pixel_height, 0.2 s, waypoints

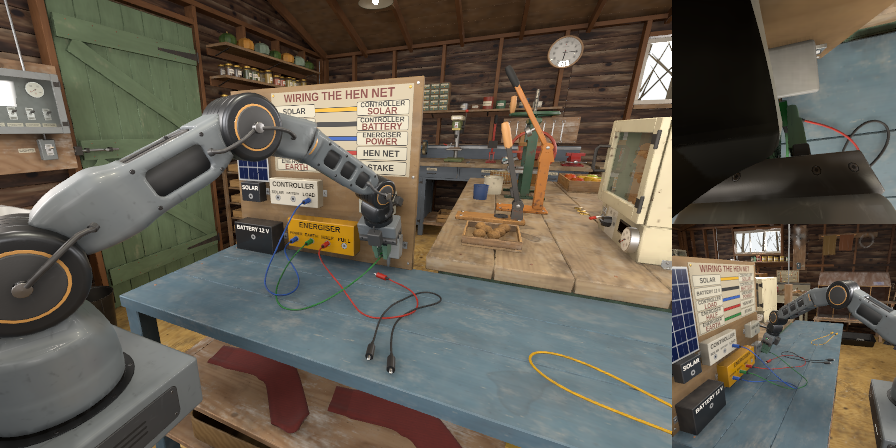R 120 301 786, 17 92 35, 90 0 -44, 12. Base. Camera 375, 0 28 96, 100 1 0

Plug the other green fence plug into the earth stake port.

R383249074500500500488 B500500500
